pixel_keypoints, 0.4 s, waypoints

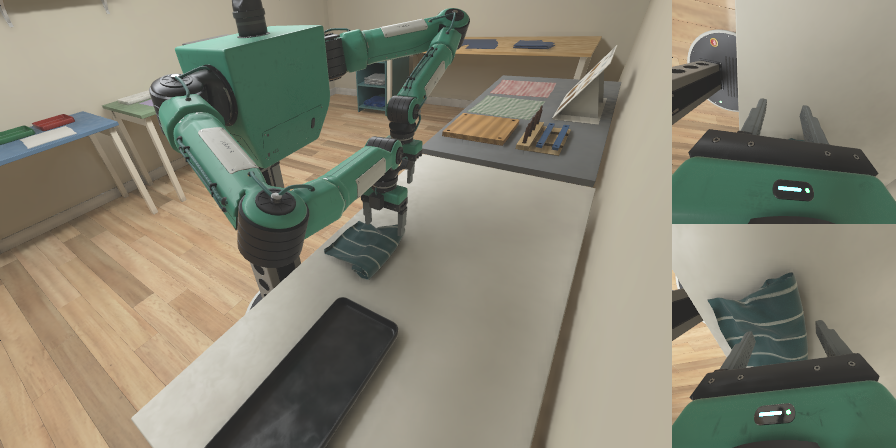R 130 2 878, 10 80 60, 78 30 -54, 90. L 204 -148 1022, 9 80 59, 80 30 -52, 50. Base. Camera 618, -10 -80 -60

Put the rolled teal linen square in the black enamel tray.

R541456497525504496560522498 L564374500 B500500500
